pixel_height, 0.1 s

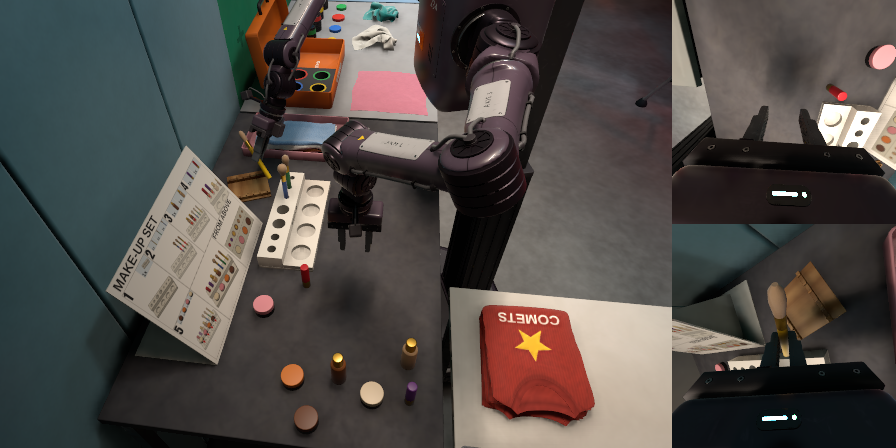R -245 841 1023, -37 86 -36, 29 48 83, 12. L 19 801 662, 0 100 0, -99 0 12, 44. Base. Camera 963, -2 74 67, 100 3 0

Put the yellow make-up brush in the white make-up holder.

R261154127506489512497 L354244161 B500500500
